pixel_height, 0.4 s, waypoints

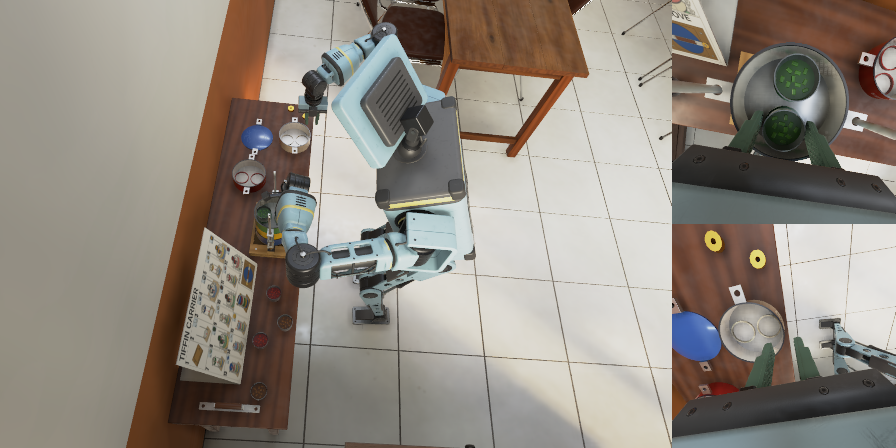R 45 1456 1243, 0 100 0, 100 0 4, 28. L -54 1448 802, -26 97 1, 4 0 100, 57. Base. Camera 1586, 9 88 47, 100 -10 0

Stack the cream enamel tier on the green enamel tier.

R310127085500500500500 L282208190500499501500 B500500500
